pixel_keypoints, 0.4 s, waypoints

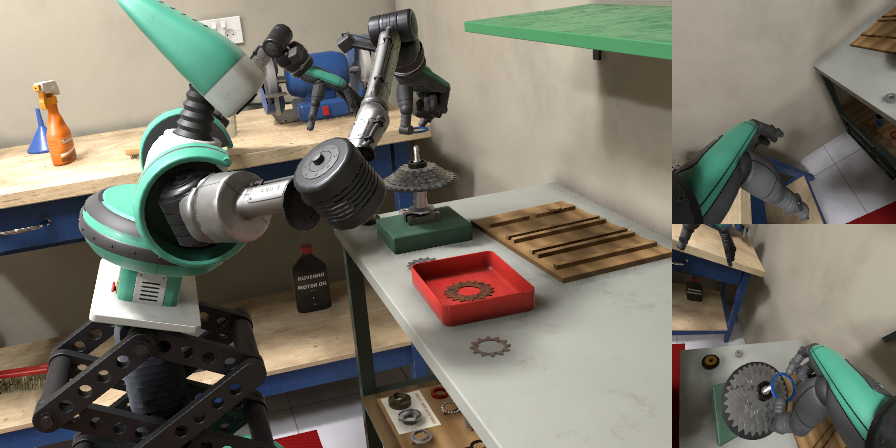R 145 -162 1330, 6 93 36, 54 -33 78, 21, tips 16 21 107, 17 72 107, 6 44 64, -10 41 58, -22 41 52. L -1 -235 1713, 12 94 32, -97 18 -18, 96, tips 15 12 123, 21 -106 124, 4 -106 125, -13 -107 122, -28 -104 102. Base. Camera 1315, -12 -94 -32

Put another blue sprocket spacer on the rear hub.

R578301516576402521583397512t500502500i500496499m500500500r500500500l500500500 L492268499474352500523340500 B500500500
